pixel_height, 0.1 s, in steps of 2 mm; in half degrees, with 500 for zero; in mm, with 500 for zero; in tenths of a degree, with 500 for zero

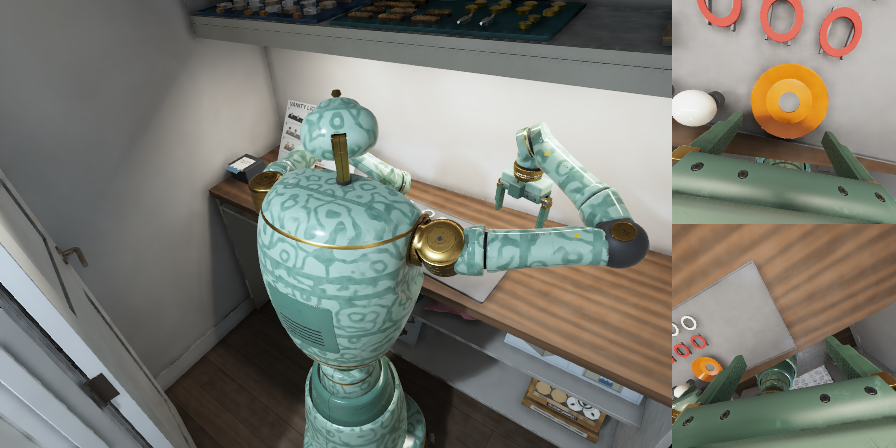R 404 685 823, -1 100 -2, 56 -1 -83, 110. L 103 874 998, -2 100 1, 73 2 -68, 110. Base. Camera 1772, -7 63 78, 99 10 0

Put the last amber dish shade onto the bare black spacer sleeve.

R517214544 L394235448 B500500500
